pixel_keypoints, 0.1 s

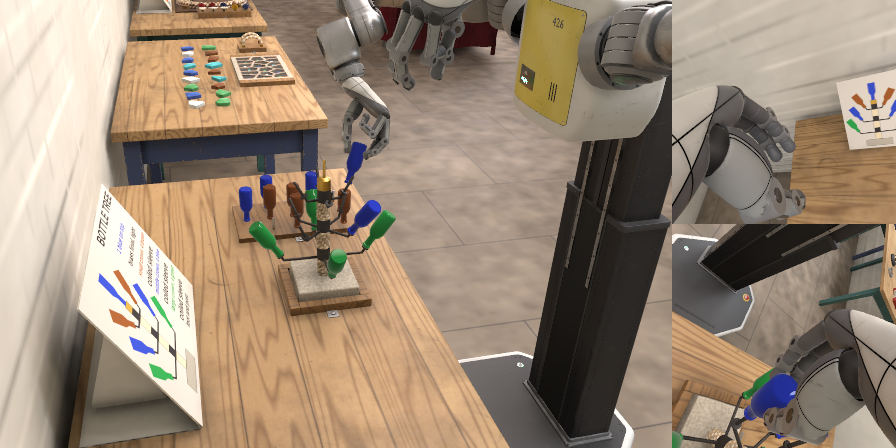R 49 -160 1406, -28 96 6, 96 28 3, 25, tips 15 28 134, 26 70 136, 7 69 135, -11 46 60. L 109 -196 841, -12 80 59, 79 -29 54, 39, tips 14 -23 134, 26 -78 136, 7 -78 136, -11 -43 71. Base. Camera 1577, 1 -88 -48

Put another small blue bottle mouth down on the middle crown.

R537307498515385498529391498t501513497i499492498m500495498r500500500 L603136500t500500500r500499500 B500500500
